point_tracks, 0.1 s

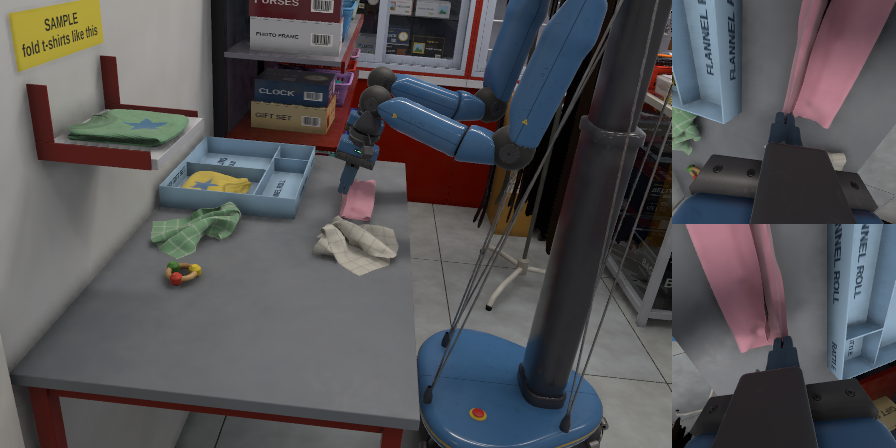R 45 -181 1630, -33 84 43, -94 -33 -7, 2. L 19 -90 1453, -32 84 43, 94 32 6, 2. Base. Camera 1443, 7 -90 -43
0: (366.8, 117.0, 1.579)
1: (355.2, 158.5, 1.631)
2: (347.7, 155.8, 1.630)
10: (359.5, 142.1, 1.401)
11: (347.2, 187.8, 1.454)
12: (338.7, 184.9, 1.452)
base: (0.000, 0.000, 0.000)

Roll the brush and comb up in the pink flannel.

0: (374.8, 118.3, 1.580)
1: (360.2, 158.9, 1.632)
2: (353.5, 156.0, 1.630)
10: (369.5, 144.2, 1.400)
11: (352.9, 188.7, 1.452)
12: (345.4, 185.5, 1.450)
